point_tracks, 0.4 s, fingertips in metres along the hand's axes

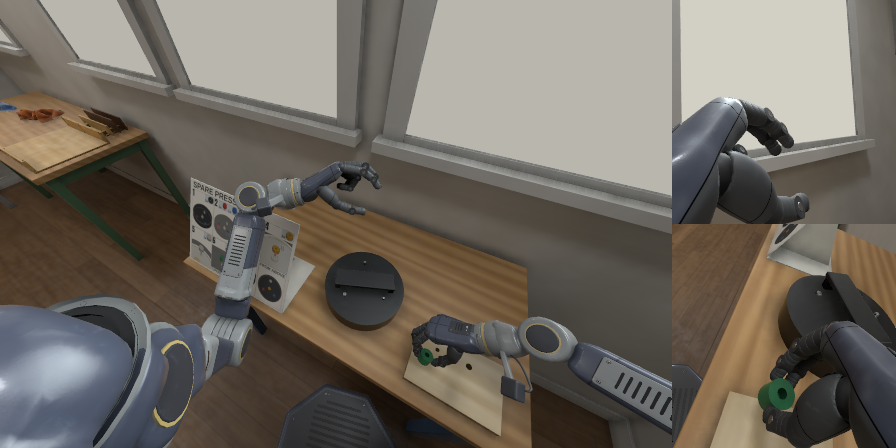R 213 308 526, -21 79 57, -78 -49 39, 23, tips 15 27 124, 24 64 125, 6 64 125, -10 41 57, -22 40 52. L 64 -56 465, 89 42 14, -45 86 26, 46, tips 15 -16 125, 23 -77 125, 6 -77 125, -10 -40 66, -22 -39 60. Base. Camera 1556, 0 -67 -74
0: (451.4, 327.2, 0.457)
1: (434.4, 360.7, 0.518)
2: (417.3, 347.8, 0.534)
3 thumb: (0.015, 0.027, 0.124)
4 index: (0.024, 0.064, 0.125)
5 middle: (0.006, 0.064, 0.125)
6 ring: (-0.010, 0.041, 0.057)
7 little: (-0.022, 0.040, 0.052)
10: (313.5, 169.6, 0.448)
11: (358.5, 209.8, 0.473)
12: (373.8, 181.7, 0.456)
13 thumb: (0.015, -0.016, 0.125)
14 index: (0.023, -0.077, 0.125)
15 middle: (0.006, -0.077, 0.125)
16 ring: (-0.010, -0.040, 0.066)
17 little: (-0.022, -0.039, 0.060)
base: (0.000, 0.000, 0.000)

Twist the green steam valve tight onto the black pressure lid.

0: (463.9, 308.4, 0.459)
1: (435.9, 347.7, 0.504)
2: (425.5, 337.4, 0.519)
3 thumb: (0.016, 0.037, 0.122)
4 index: (0.023, 0.058, 0.124)
5 middle: (0.006, 0.061, 0.124)
7 little: (-0.022, 0.041, 0.052)
10: (313.5, 169.6, 0.448)
11: (358.5, 209.9, 0.473)
12: (373.9, 181.6, 0.456)
16 ring: (-0.010, -0.041, 0.065)
17 little: (-0.021, -0.039, 0.060)
